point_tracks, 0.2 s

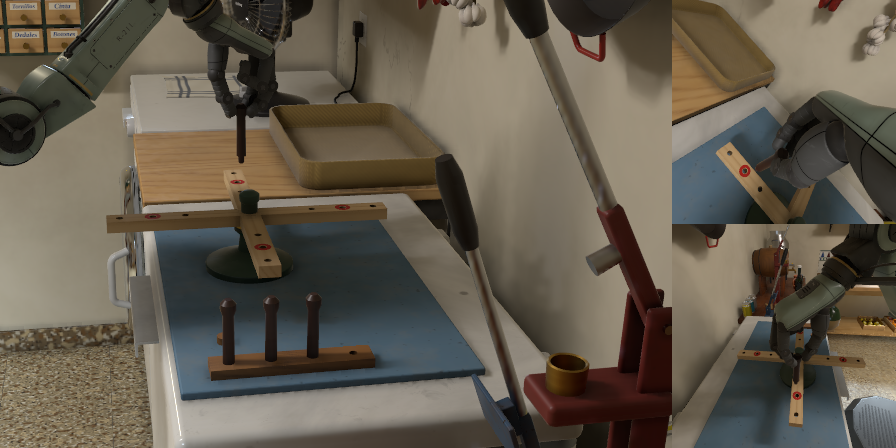R -158 -194 1767, -2 94 35, 87 -15 47, 12, tips 20 40 148, 31 70 150, 8 71 149, -13 51 67. Base. Camera 681, 3 -94 -35
0: (238.4, 32.2, 1.725)
1: (230.3, 106.0, 1.759)
2: (247.9, 104.1, 1.774)
3: (0.020, 0.040, 0.148)
4: (0.031, 0.070, 0.150)
5: (0.008, 0.071, 0.149)
6: (-0.013, 0.051, 0.067)
base: (0.000, 0.000, 0.000)

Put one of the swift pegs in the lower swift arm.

0: (235.6, 39.5, 1.737)
1: (230.6, 112.2, 1.774)
2: (241.6, 111.0, 1.784)
3: (0.020, 0.051, 0.145)
4: (0.030, 0.065, 0.148)
5: (0.007, 0.066, 0.148)
